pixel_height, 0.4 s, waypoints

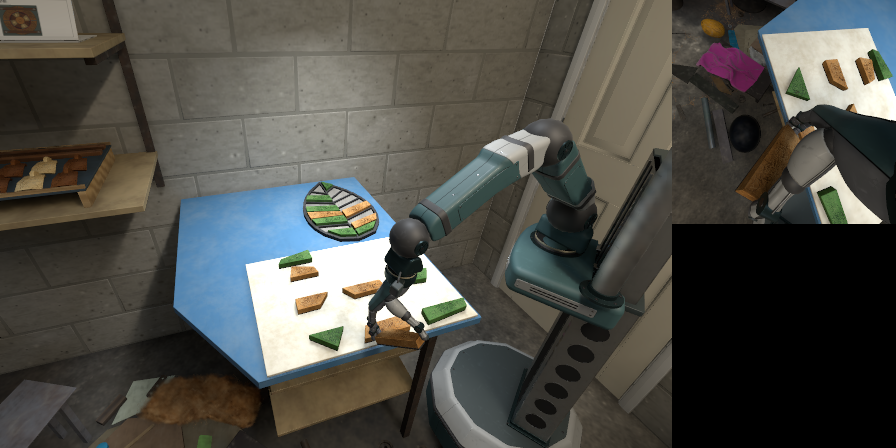R 150 602 485, 41 81 -41, -66 58 48, 96, tips 15 -20 118, 21 112 121, 4 108 124. Base. Camera 711, 1 54 84, 100 -2 0

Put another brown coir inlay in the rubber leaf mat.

R408351095497433528500t500504501i500490503m500498500 B500500500
